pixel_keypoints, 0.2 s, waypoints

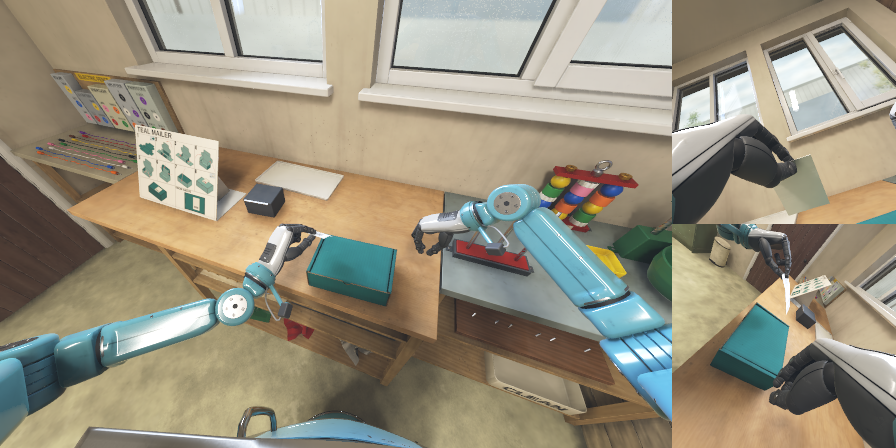R 235 67 589, 0 71 71, -85 -37 38, 5, tips 15 37 125, 21 57 125, 4 57 125. L -62 27 554, 61 -17 77, 1 98 21, 0, tips 17 -43 123, 18 -53 125, 6 -45 62. Base. Head 3 45. Camera 625, 0 -71 -71

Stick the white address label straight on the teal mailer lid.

R603487500t500500500i500500500m500500500 L433533501t504488495i501514494m500500500 B500500500
